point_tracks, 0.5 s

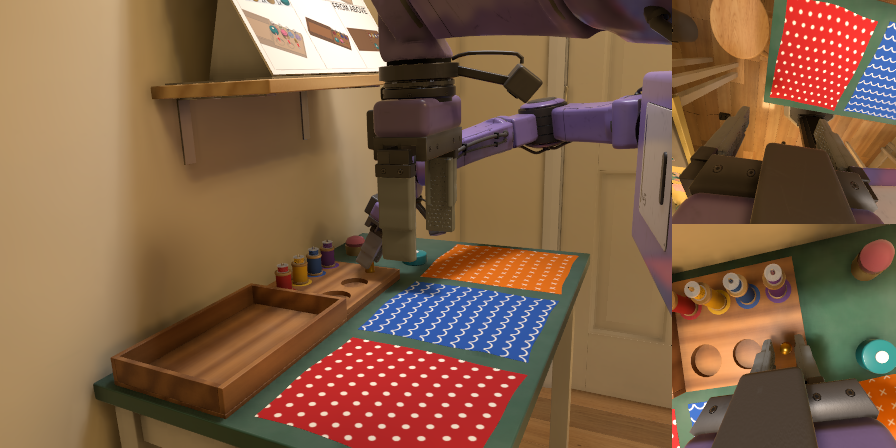R 63 61 1067, -38 80 46, 49 -24 84, 30. L 80 7 532, 5 97 24, 49 -24 84, 94. Base. Camera 373, -5 -97 -24
0: (396.3, 203.5, 1.012)
1: (362.6, 259.6, 1.046)
2: (374.4, 251.8, 1.088)
10: (418.3, 100.0, 0.503)
11: (440.9, 216.8, 0.580)
12: (396.2, 247.0, 0.484)
base: (0.000, 0.000, 0.000)

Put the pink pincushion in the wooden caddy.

0: (396.9, 185.0, 1.047)
1: (362.4, 241.0, 1.074)
2: (377.4, 231.9, 1.130)
10: (418.7, 100.2, 0.503)
11: (441.2, 217.0, 0.580)
12: (396.5, 247.2, 0.484)
